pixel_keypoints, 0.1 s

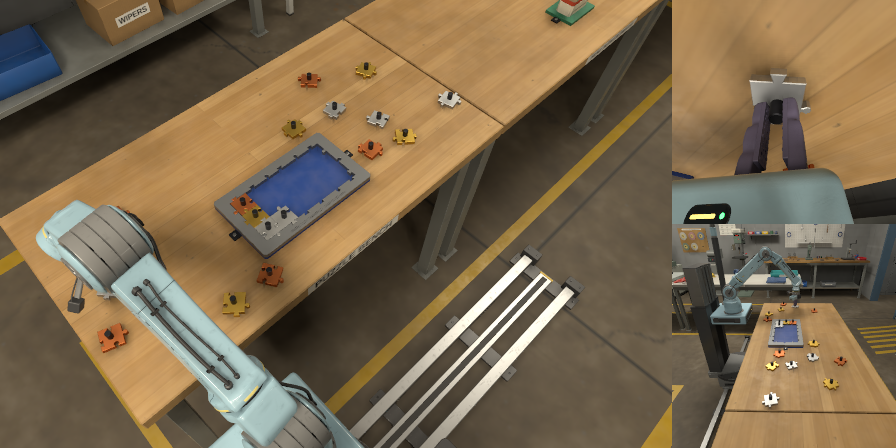R -507 129 1141, -1 55 83, -98 15 -11, 13. Base. Camera 1060, 1 -55 -84

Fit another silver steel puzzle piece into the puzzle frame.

R247545498274585498264588499 B500500500
